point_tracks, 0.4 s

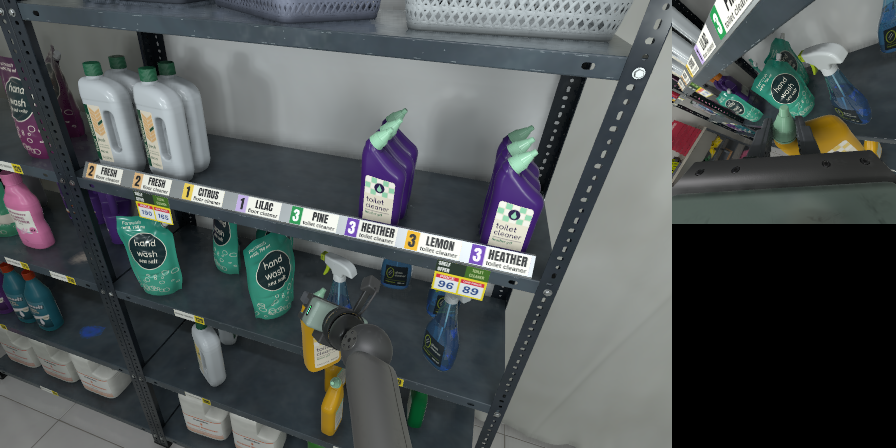R -43 153 818, -39 -16 91, 80 42 42, 29. Base. Camera 1240, 3 -84 -54
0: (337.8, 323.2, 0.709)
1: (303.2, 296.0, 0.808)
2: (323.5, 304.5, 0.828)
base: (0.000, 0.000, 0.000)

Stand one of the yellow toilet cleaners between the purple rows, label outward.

0: (355.2, 287.5, 0.647)
1: (328.9, 262.9, 0.756)
2: (337.8, 267.8, 0.763)
